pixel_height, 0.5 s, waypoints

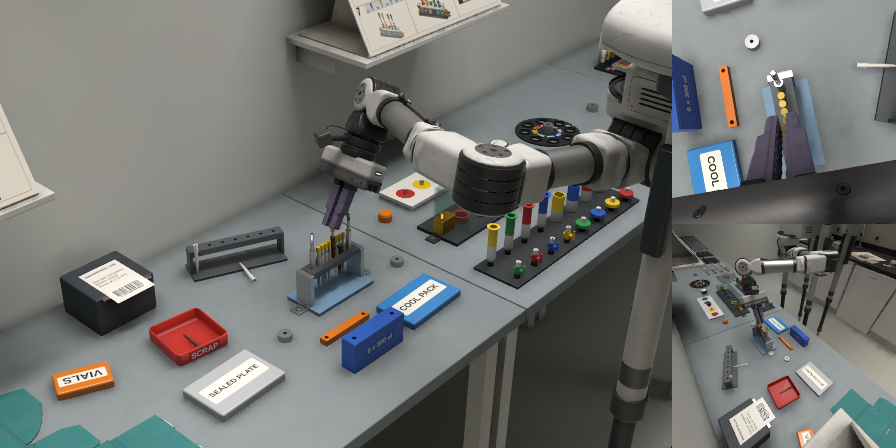R -10 892 1518, -35 86 -37, -73 -1 68, 6. Base. Camera 1038, 0 51 86, 100 0 0

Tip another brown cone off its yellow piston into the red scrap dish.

R331216153500500500494
